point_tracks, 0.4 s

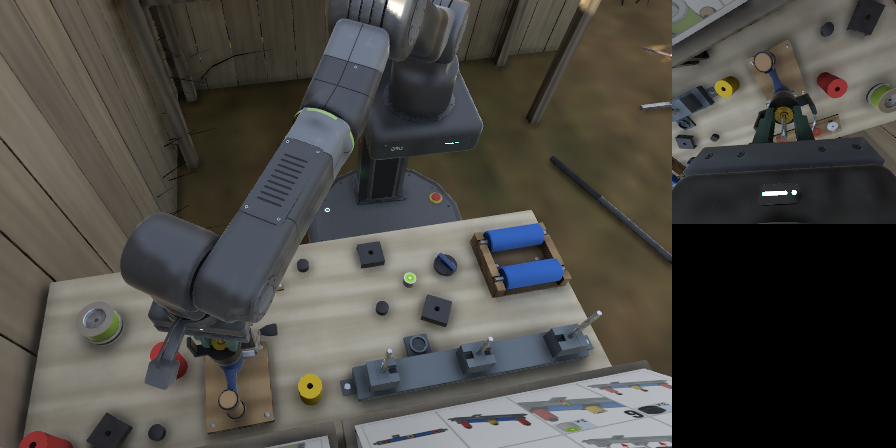R -157 157 626, -1 55 84, -99 -12 6, 25. Camera 750, 1 -55 -83
0: (198.9, 303.0, 0.526)
1: (235.8, 340.7, 0.625)
2: (203.2, 336.4, 0.628)

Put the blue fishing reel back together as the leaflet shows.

0: (198.7, 302.0, 0.524)
1: (239.1, 340.8, 0.623)
2: (199.2, 335.2, 0.626)
